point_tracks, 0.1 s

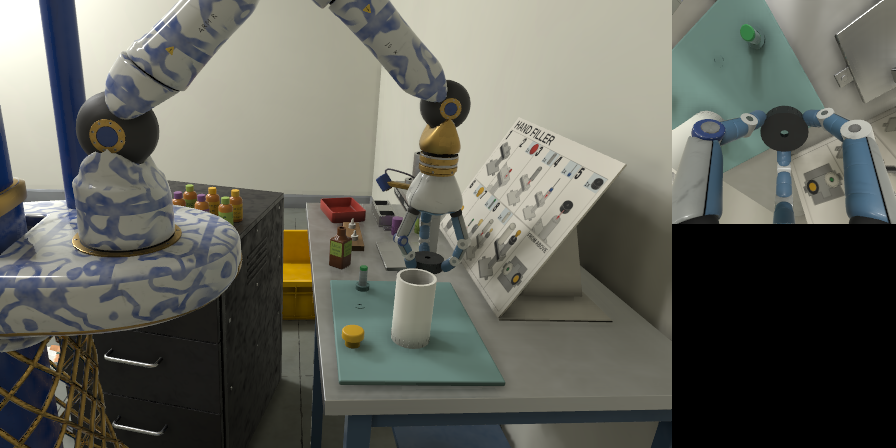R 152 57 884, -5 93 35, 87 -14 47, 48, tips 0 -31 146, 28 16 146, -28 16 146. Base. Camera 1234, 5 -94 -35
0: (434.3, 188.3, 0.841)
1: (409.7, 260.7, 0.868)
2: (442.1, 254.0, 0.900)
3: (0.000, -0.031, 0.146)
4: (0.028, 0.016, 0.146)
5: (-0.028, 0.016, 0.146)
base: (0.000, 0.000, 0.000)

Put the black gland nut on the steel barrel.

0: (437.4, 155.4, 0.829)
1: (421.4, 231.4, 0.851)
2: (436.0, 222.8, 0.892)
3: (0.000, -0.019, 0.141)
4: (0.012, 0.007, 0.140)
5: (-0.013, 0.007, 0.140)
